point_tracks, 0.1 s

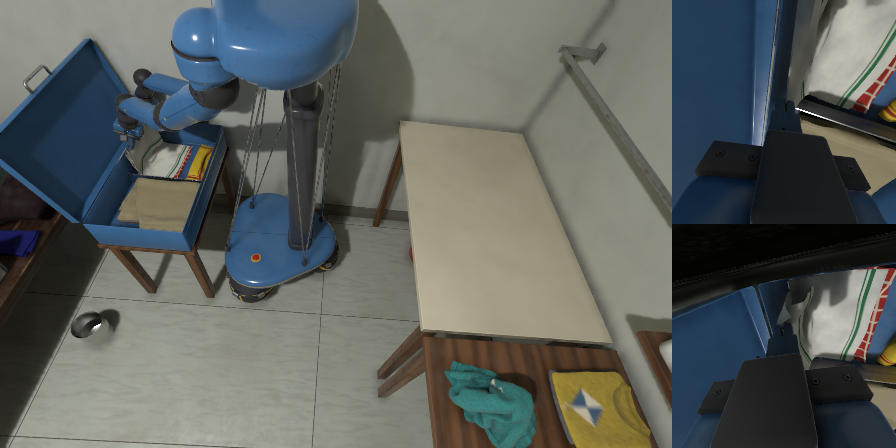R -861 -467 1508, -40 52 75, 91 26 31, 2. L -868 -331 1409, -41 52 75, 91 27 31, 2. Base. Camera 1215, 10 -58 -81
0: (143.7, 98.4, 1.418)
1: (141.8, 118.9, 1.504)
2: (147.2, 120.6, 1.511)
10: (127.7, 123.5, 1.319)
11: (132.3, 145.6, 1.412)
12: (126.4, 143.8, 1.405)
base: (0.000, 0.000, 0.000)

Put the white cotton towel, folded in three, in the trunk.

0: (144.5, 100.4, 1.425)
1: (142.8, 120.7, 1.512)
2: (147.6, 122.2, 1.518)
10: (128.4, 125.0, 1.325)
11: (132.6, 146.8, 1.418)
12: (127.4, 145.2, 1.412)
